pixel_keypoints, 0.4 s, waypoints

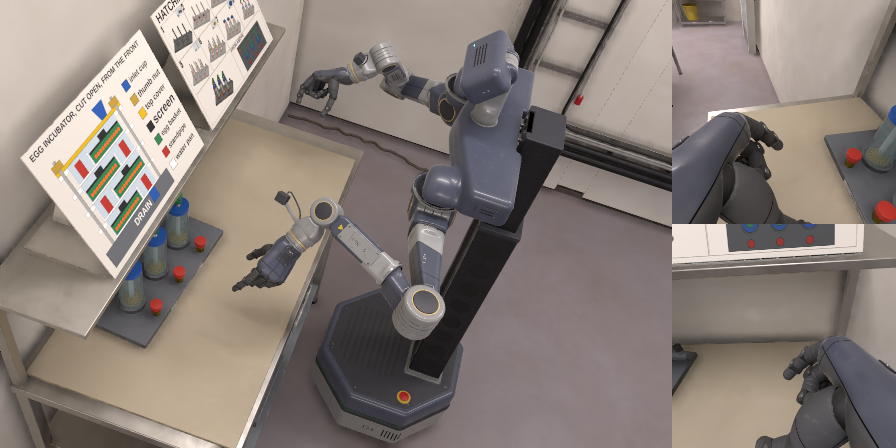R -67 -326 1914, -48 86 17, -83 -50 23, 42, tips 15 7 125, 15 87 125, 6 43 74, -10 40 66, -22 39 59. L -211 110 1595, -74 31 59, 25 -69 68, 55, tips 15 1 124, 15 -95 126, 7 -44 74, -10 -40 66, -22 -39 60. Base. Camera 2344, 17 -64 -75

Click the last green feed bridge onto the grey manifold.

done
